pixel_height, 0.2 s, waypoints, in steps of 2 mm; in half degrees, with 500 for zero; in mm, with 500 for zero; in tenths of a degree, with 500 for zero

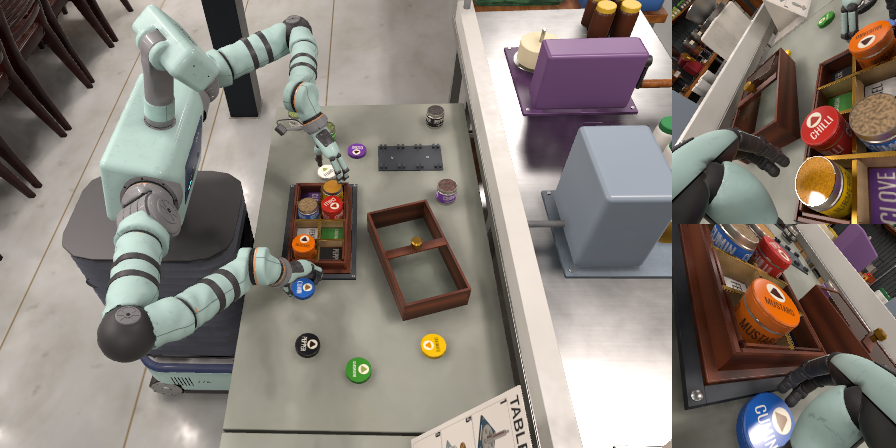R -133 1055 698, 1 100 1, 84 -2 54, 54, tips 13 8 104, 20 76 105, 6 72 105. L -65 977 996, 3 100 1, -68 1 73, 69, tips 12 1 104, 20 -80 105, 5 -80 105. Base. Camera 1873, -4 77 64, 100 5 0

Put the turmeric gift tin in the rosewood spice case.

R301286407499500501496t500500500i500494500m500500500 L328152452500500501499t500500500i500500499m500501500 B500500500
